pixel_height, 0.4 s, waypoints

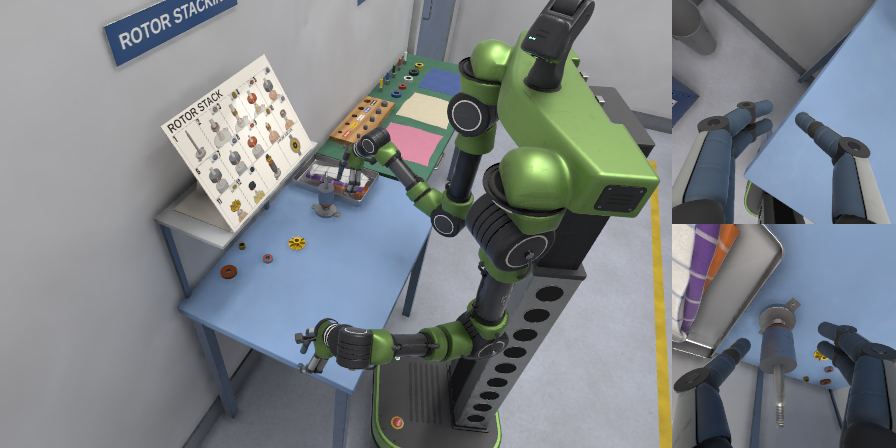R 53 1028 1258, -31 94 -14, 35 -2 -94, 74, tips 0 -46 145, 12 45 147, -12 45 146. L -54 1046 577, -47 88 4, -13 -12 98, 24, tips 0 21 146, 12 -20 147, -12 -20 146. Base. Camera 1153, 2 70 71, 100 -2 0

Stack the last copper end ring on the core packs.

R339201116504494489498t500501500i500499500m500499500 L304357107t500500500i500500500m500501500 B500500500
